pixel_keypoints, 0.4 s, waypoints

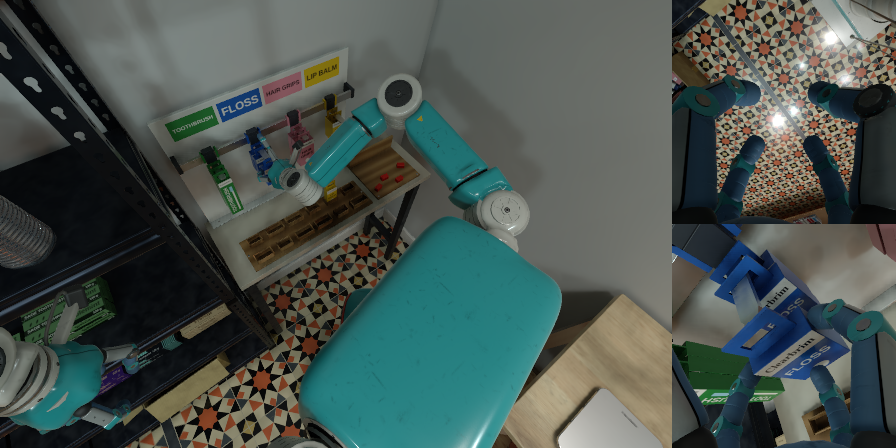R -186 -165 906, -51 -37 78, 28 79 55, 124, tips 0 -98 105, 31 0 124, 0 39 123, -31 0 124. L -296 212 404, -2 51 86, 66 -63 40, 48, tips 0 31 123, 30 0 124, 0 -30 124, -30 0 124. Base. Camera 976, 1 -52 -86

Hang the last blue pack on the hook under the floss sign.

R450425503425378508443440500t500499500i488500496m500501500r514500496 L197731500299708502245778498t500500500i501500500m500499500r499500500 B500500500
